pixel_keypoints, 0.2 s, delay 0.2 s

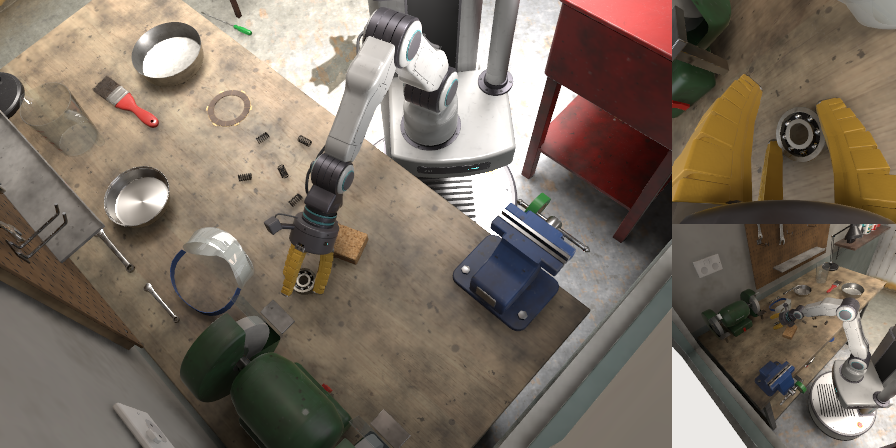R -76 124 1191, -29 89 37, -51 -46 72, 59. Camera 1129, -14 -43 -89

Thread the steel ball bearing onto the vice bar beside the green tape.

R478509495469602499455576490
